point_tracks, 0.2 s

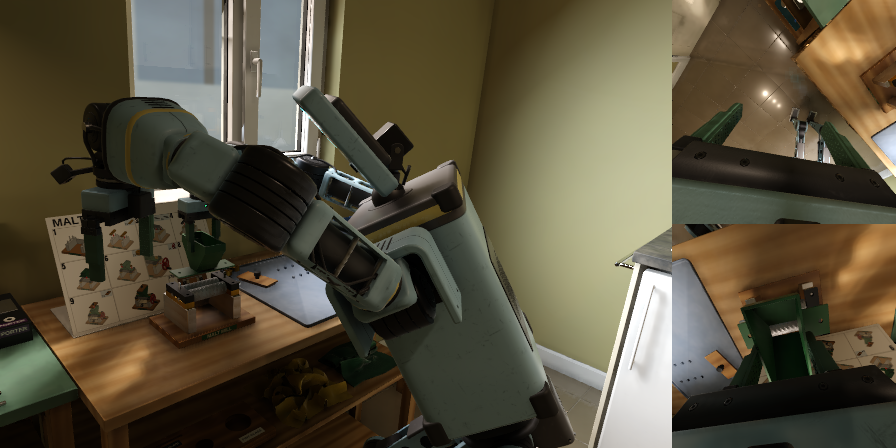R -333 52 1208, -7 96 27, -73 14 -67, 56. L -337 57 764, -7 96 28, 23 -25 94, 110. Base. Camera 627, 7 -96 -28
0: (202.1, 197.0, 1.175)
1: (215.8, 241.2, 1.233)
2: (188.2, 246.3, 1.182)
10: (118.6, 184.9, 0.731)
11: (147.0, 246.8, 0.826)
12: (94.0, 273.4, 0.703)
base: (0.000, 0.000, 0.000)

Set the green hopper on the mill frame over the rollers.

0: (201.8, 201.3, 1.178)
1: (214.8, 245.2, 1.235)
2: (188.8, 250.3, 1.186)
10: (118.7, 184.8, 0.731)
11: (147.2, 246.7, 0.826)
12: (94.2, 273.3, 0.703)
